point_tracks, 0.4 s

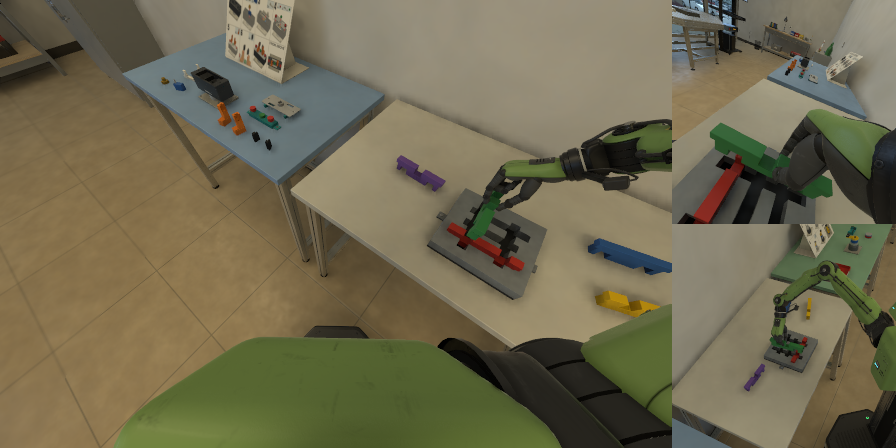R 388 -53 551, -18 65 73, -77 -56 30, 7, tips 15 30 124, 15 61 125, 7 44 67, -10 38 59. Base. Camera 1411, 0 -51 -86
0: (533.6, 159.4, 0.463)
1: (498.2, 204.3, 0.547)
2: (487.5, 198.6, 0.555)
3: (0.015, 0.030, 0.124)
4: (0.015, 0.061, 0.125)
5: (0.007, 0.044, 0.067)
6: (-0.010, 0.038, 0.059)
base: (0.000, 0.000, 0.000)

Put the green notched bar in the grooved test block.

0: (531.9, 161.3, 0.468)
1: (495.6, 204.8, 0.553)
2: (487.7, 200.5, 0.559)
3: (0.019, 0.059, 0.111)
4: (0.021, 0.032, 0.112)
5: (0.007, 0.043, 0.067)
6: (-0.010, 0.038, 0.058)
